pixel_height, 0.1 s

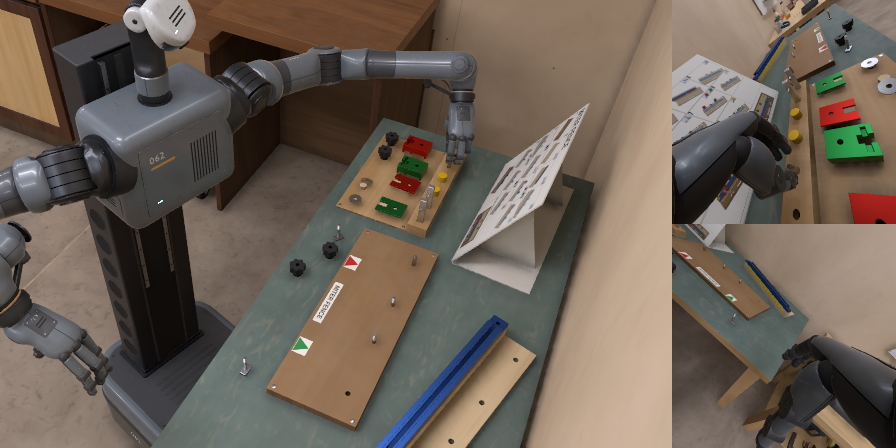R -386 997 659, 0 100 0, 95 0 -30, 96, tips 17 -13 122, 29 106 123, 6 107 125, -18 107 121. L 366 1123 1422, 0 100 0, -5 0 100, 26, tips 17 -26 123, 25 -68 124, 6 -68 124, -13 -40 67. Camera 1179, 4 70 71, 100 -6 0

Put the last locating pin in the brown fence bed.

R070361183t500500500i500500500m500500500r500500500 L449158039500501500499t500500500i500500500m500501500r500500501
